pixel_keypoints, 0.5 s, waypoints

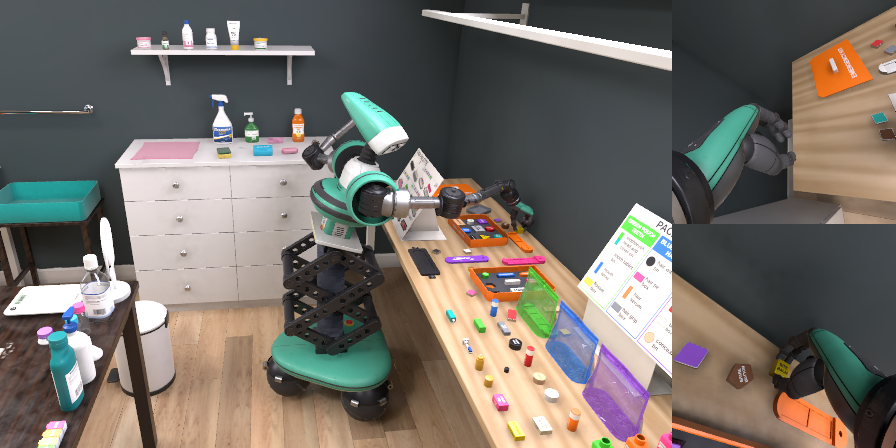R 774 15 2234, -3 91 41, 99 -4 15, 21, tips 15 30 124, 24 66 125, 6 67 125, -10 40 63, -21 40 57. L 240 -373 2618, -1 91 42, -87 20 -46, 22, tips 15 -29 125, 24 -65 126, 7 -66 125, -10 -40 66, -21 -39 59. Base. Camera 953, 2 -91 -42

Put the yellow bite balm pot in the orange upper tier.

R688448487680488488685488487t501512496i499492498m500492497r500500495l500500497 L548351500543387499552386501t500500500i500500500m500500500r500500500l501500499 B500500500
